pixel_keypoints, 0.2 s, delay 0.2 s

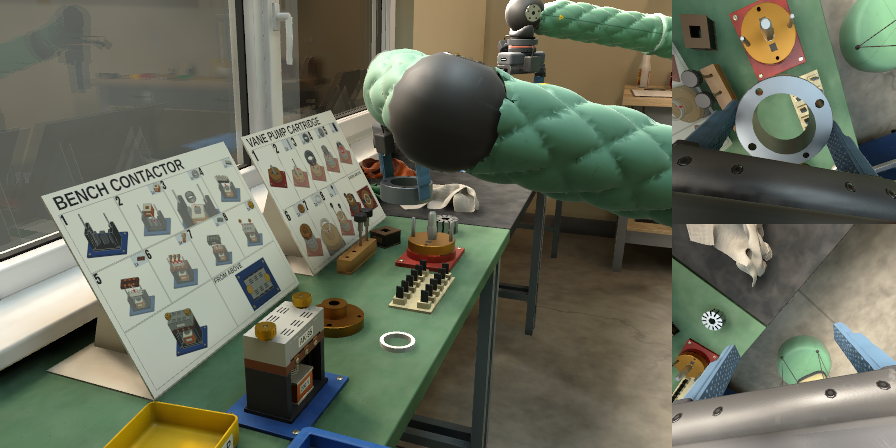R 439 -289 1542, 1 96 30, 87 -15 47, 110. L 130 -69 1192, 16 91 38, 52 25 -82, 96. Camera 474, -1 -95 -30

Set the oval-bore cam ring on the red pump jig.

R683244501660323501699318501 L584356571605452568579435564
